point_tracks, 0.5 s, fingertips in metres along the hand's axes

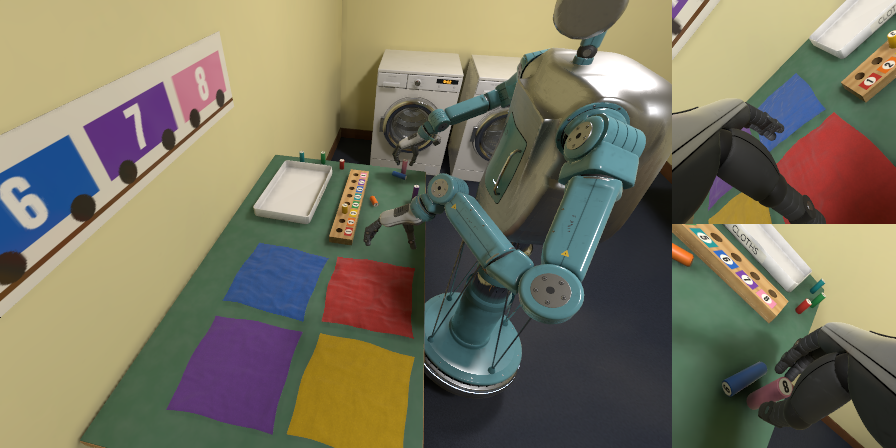R 299 -268 1452, -1 75 66, -98 -14 14, 38, tips 15 20 125, 22 73 125, 4 74 125. L 147 49 893, -1 75 66, 98 14 -15, 96, tips 15 12 123, 21 -106 124, 4 -106 125. Base. Camera 818, 1 -75 -66
0: (408.2, 136.0, 1.373)
1: (410.6, 162.2, 1.448)
2: (397.1, 160.6, 1.457)
3 thumb: (0.015, 0.020, 0.125)
4 index: (0.022, 0.073, 0.125)
5 middle: (0.004, 0.074, 0.125)
10: (395.6, 205.9, 0.814)
11: (411.9, 244.4, 0.885)
12: (368.3, 238.0, 0.902)
13 thumb: (0.015, 0.012, 0.123)
14 index: (0.021, -0.106, 0.124)
15 middle: (0.004, -0.106, 0.125)
base: (0.000, 0.000, 0.000)

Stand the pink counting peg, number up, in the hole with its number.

0: (407.9, 137.8, 1.378)
1: (410.3, 163.7, 1.454)
2: (396.9, 162.2, 1.462)
4 index: (0.022, 0.074, 0.125)
5 middle: (0.004, 0.074, 0.126)
